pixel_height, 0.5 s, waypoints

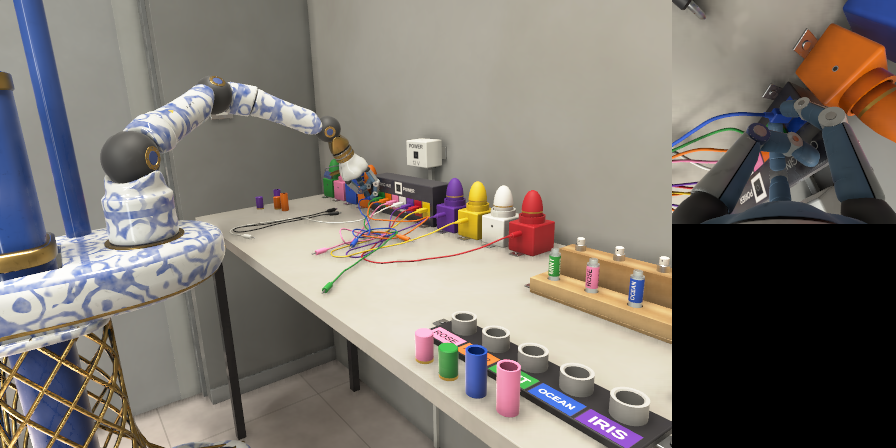R 86 308 1450, 46 85 25, 69 -52 50, 21, tips 0 28 102, 13 -4 143, -13 -5 142. Base. Camera 360, -2 26 97, 100 7 0

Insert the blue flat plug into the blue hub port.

R371195050507500503485t500500500i481503492m518503493 B500500500
